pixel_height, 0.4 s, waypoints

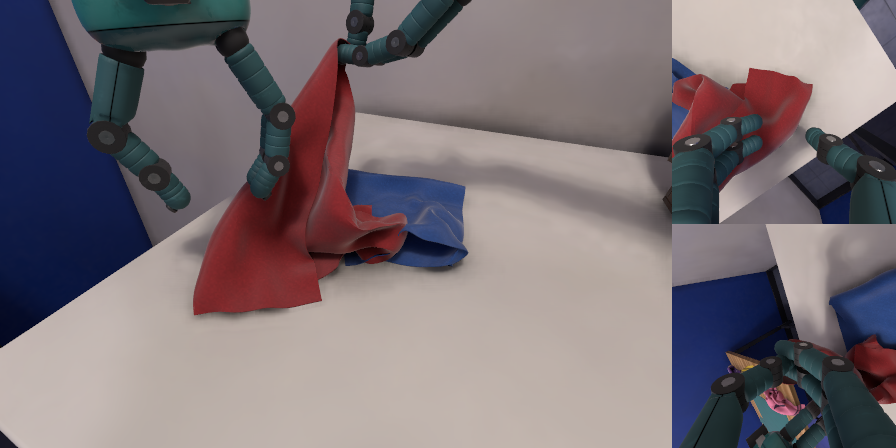R 18 37 333, -63 71 32, 50 68 -53, 0, tips 0 3 142, 12 0 146, -12 3 148. L -87 112 212, 8 99 -9, -93 4 -36, 42, tips 0 30 145, 12 -29 147, -12 -29 147. Base. Head 26 35. Camera 192, 0 58 81, 100 0 0

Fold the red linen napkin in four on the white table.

R355044155t500517489i500484491m500479488 L230199071514512504500t500500500i500500500m500500500 B500500500
